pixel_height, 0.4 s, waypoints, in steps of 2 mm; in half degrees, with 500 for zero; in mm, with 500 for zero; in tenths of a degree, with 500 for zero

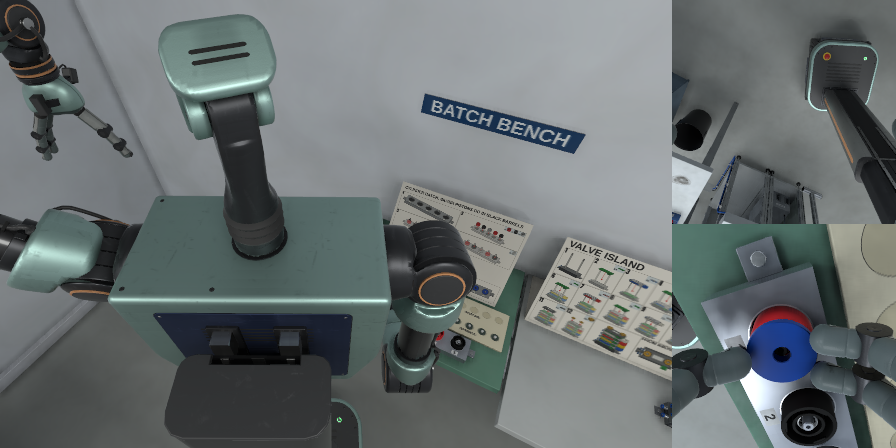R 146 1040 581, -2 100 -1, 68 2 74, 31, tips 0 -26 130, 12 22 131, -12 22 131. L -483 436 575, 0 100 0, 100 0 0, 126, tips 0 75 145, 12 -74 147, -12 -74 147. Base. Camera 1882, 1 75 66, 100 -1 0

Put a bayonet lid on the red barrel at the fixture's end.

R377303420500500500503t500498500i500502500m500502500 L086149723500500500500 B500500500
